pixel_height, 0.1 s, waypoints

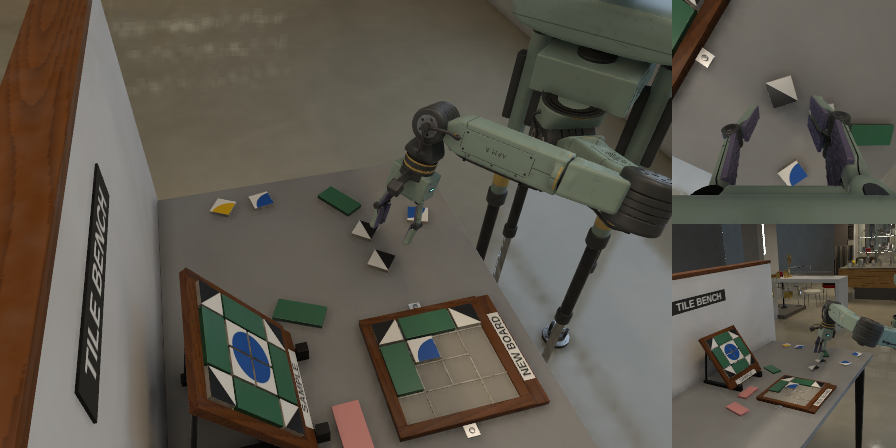R 123 796 834, -25 96 -12, -76 -12 64, 63. Base. Camera 885, 0 69 73, 100 0 0

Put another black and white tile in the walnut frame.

R386221087506494494500 B500500500
